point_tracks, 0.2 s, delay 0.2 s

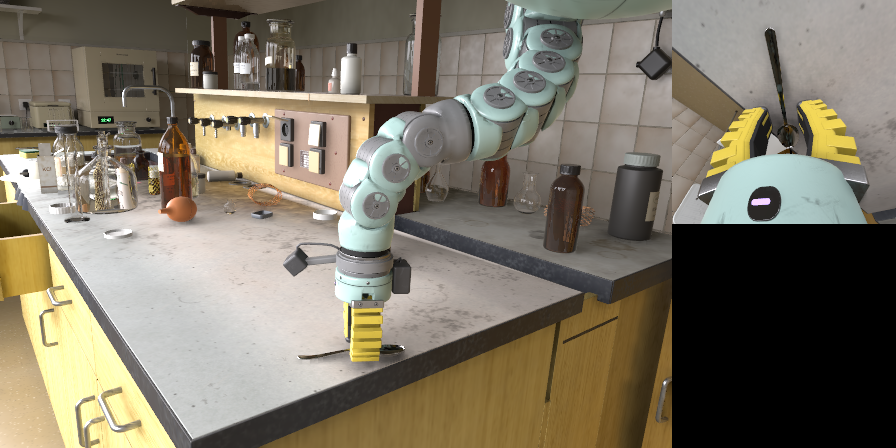R 32 150 662, -3 97 25, -11 -26 96, 30. Camera 332, 3 -97 -25
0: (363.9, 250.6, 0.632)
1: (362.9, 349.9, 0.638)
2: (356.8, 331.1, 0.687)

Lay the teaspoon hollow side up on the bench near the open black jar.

0: (363.1, 258.4, 0.635)
1: (361.9, 356.7, 0.642)
2: (356.0, 338.1, 0.689)
